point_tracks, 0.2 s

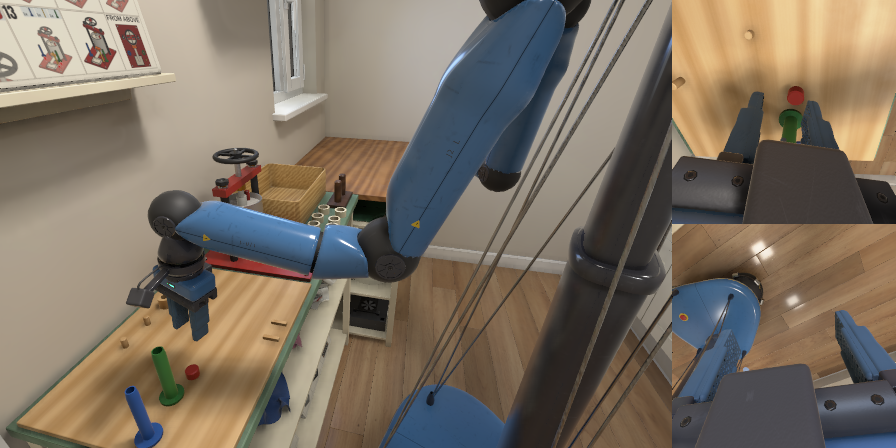R 352 -160 1201, -1 88 47, 53 -39 75, 94. L -262 182 619, -11 87 47, 87 31 -38, 39. Base. Camera 557, 1 -88 -47
0: (441.2, 142.9, 1.145)
1: (430.8, 182.0, 1.158)
2: (440.8, 172.5, 1.244)
10: (182.6, 270.3, 0.563)
11: (201.2, 331.5, 0.608)
12: (178.0, 317.4, 0.631)
base: (0.000, 0.000, 0.000)

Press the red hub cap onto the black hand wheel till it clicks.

0: (441.1, 142.9, 1.145)
1: (430.8, 182.0, 1.158)
2: (440.7, 172.5, 1.244)
10: (174.0, 289.4, 0.555)
11: (198.2, 349.8, 0.599)
12: (174.8, 336.7, 0.623)
